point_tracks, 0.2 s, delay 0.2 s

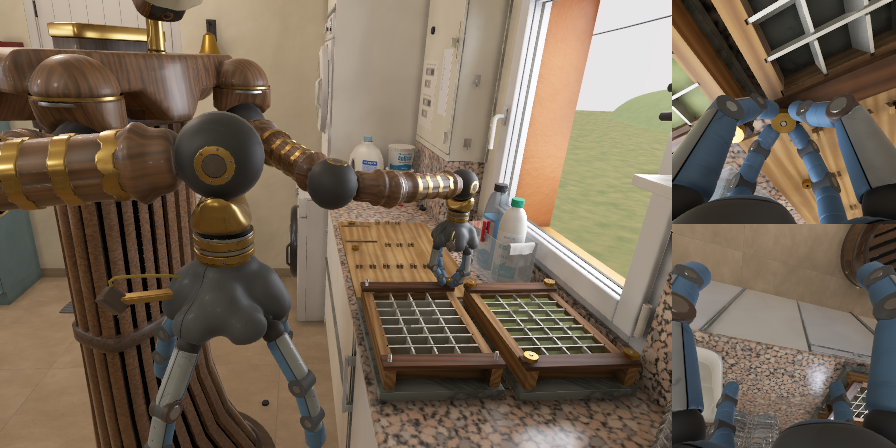R -120 200 515, -4 93 35, 45 -30 84, 195, tips 0 -110 179, 109 0 179, 0 109 179, -109 0 179. L 324 157 1281, -4 93 35, -91 11 -41, 23, tips 0 21 178, 21 0 178, 0 -22 178, -21 0 178. Base. Camera 697, 4 -93 -35
0: (227.0, 305.8, 0.473)
1: (158.6, 466.0, 0.424)
2: (282.7, 346.3, 0.606)
3: (0.000, -0.110, 0.179)
4: (0.109, 0.000, 0.179)
5: (0.000, 0.109, 0.179)
6: (-0.109, 0.000, 0.179)
10: (453.1, 239.2, 1.238)
11: (441.4, 278.7, 1.272)
12: (453.3, 276.3, 1.289)
13: (0.000, 0.021, 0.178)
14: (0.021, 0.000, 0.178)
15: (0.000, -0.022, 0.178)
16: (-0.021, 0.000, 0.178)
base: (0.000, 0.000, 0.000)

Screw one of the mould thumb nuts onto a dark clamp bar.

0: (226.7, 305.9, 0.472)
1: (158.2, 466.3, 0.424)
2: (282.5, 346.5, 0.605)
10: (453.2, 239.0, 1.238)
11: (442.6, 276.5, 1.284)
12: (452.4, 278.4, 1.276)
13: (0.000, 0.012, 0.173)
14: (0.007, 0.000, 0.171)
15: (0.000, -0.009, 0.172)
16: (-0.007, -0.001, 0.171)
